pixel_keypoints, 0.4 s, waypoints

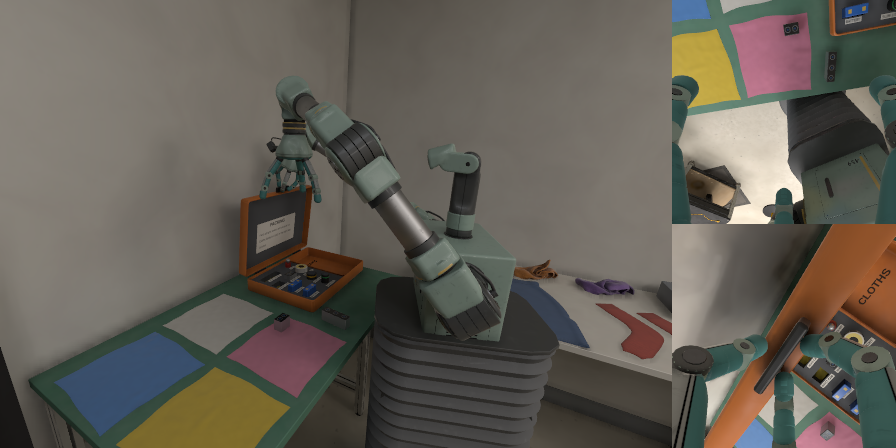R -222 -157 1312, -38 81 44, 79 53 -30, 33, tips 0 -24 146, 21 12 146, -21 12 147. L -110 -82 816, -3 96 28, 16 -27 95, 142, tips 0 82 147, 71 -41 147, -71 -41 147. Base. Camera 622, 4 -96 -28

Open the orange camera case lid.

R455405501443439500450446503t500500500i500500501m500499500 L458383500466445500448461500
